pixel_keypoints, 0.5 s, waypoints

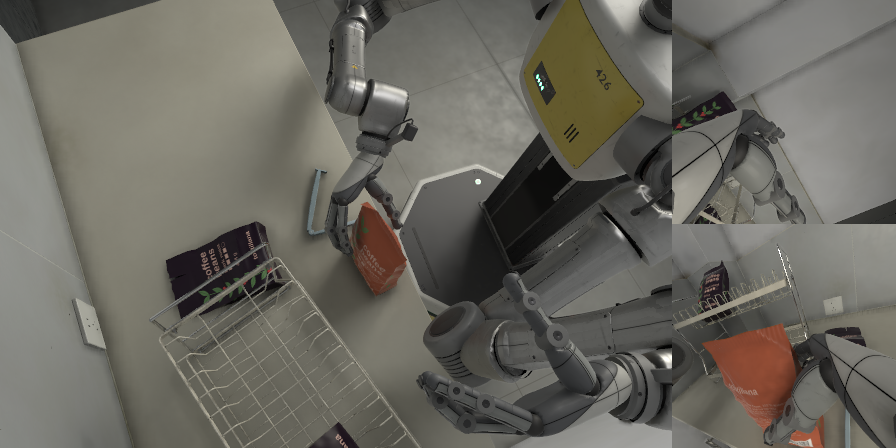R 65 21 973, 35 89 30, -89 41 -19, 90, tips 10 -3 134, 25 103 135, 6 104 135, -11 105 131. L 132 101 491, -73 -68 3, 67 -71 21, 104, tips 9 10 133, 25 -112 135, 7 -113 135, -11 -113 131. Camera 1047, 4 -35 -94

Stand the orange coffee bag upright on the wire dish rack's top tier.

R514430501554508498519532505t504519500i500479500m500479500r500479500 L739797500682588500600739500
